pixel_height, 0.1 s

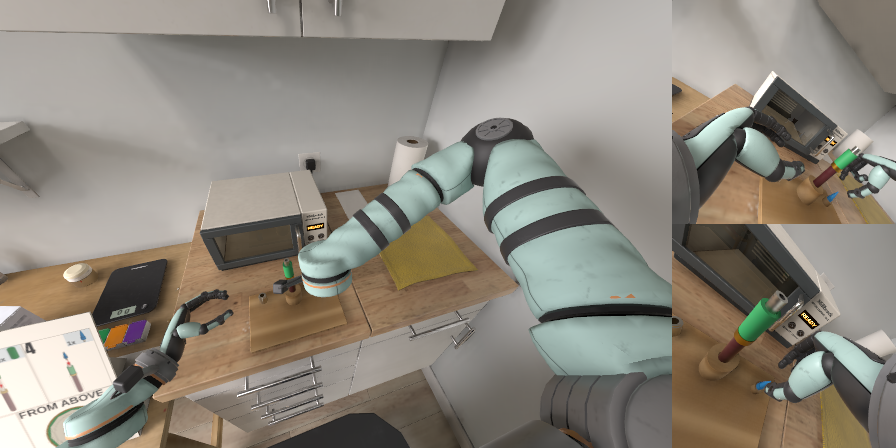R -33 445 322, -1 100 6, -10 -6 99, 15, tips 13 20 105, 13 59 106, 5 37 62. L -216 424 233, 84 7 54, 54 0 -84, 33, tips 13 -16 104, 18 -62 106, 4 -62 105. Base. Camera 673, 2 66 75, 100 -2 0

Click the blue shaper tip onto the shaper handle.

R320275221501513499495t500503499i500496499m500500500 L223304249500500500501t500500500i500500500m500500500
